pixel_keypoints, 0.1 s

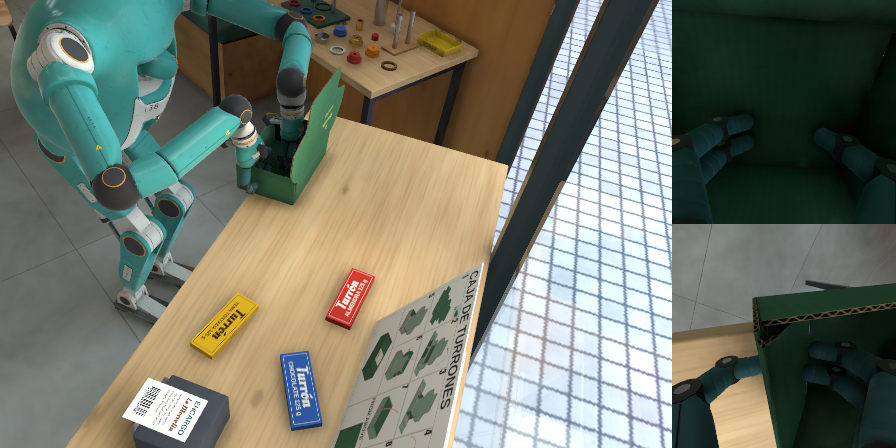R -192 -111 1404, 12 58 80, 35 -78 52, 37, tips 0 -27 129, 12 30 133, -12 24 129. L -111 -171 1504, -1 74 68, 32 -64 70, 59, tips 0 38 137, 12 -37 138, -12 -38 139. Base. Camera 959, 10 -70 -70

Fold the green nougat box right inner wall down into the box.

R415380509420445501427427501t500506499i500496498m500496499 L455353504464395507452423503t500501500i500481504m500500500 B500500500
